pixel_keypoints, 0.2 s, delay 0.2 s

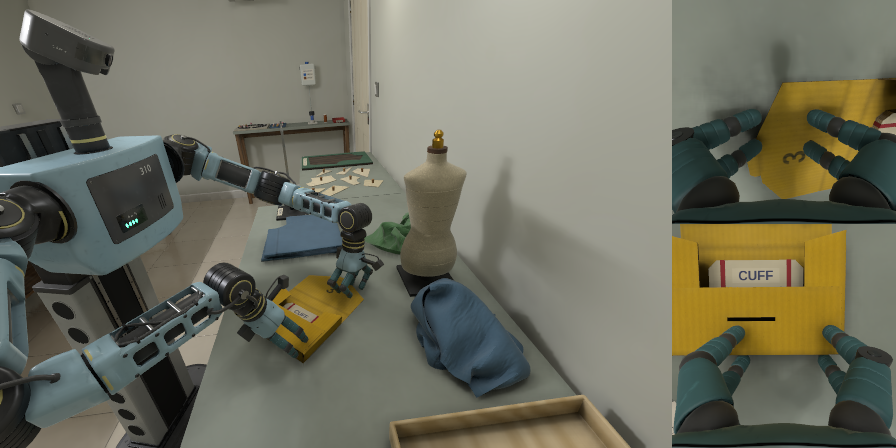R -119 251 686, 30 65 70, 79 23 -57, 80, tips 19 -48 131, 19 48 131, -19 48 131, -19 -48 131. L 39 191 850, -5 94 33, -61 23 -75, 40, tips 19 28 112, 19 -28 112, -19 -31 114, -19 28 112. Base. Camera 564, -6 -89 -45

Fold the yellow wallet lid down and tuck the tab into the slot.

R421631504433654500461681505t500501500i500498500m500500500r500500501 L511524460502591464514580458t500500500i500500500m500504497r500500501 B500500500
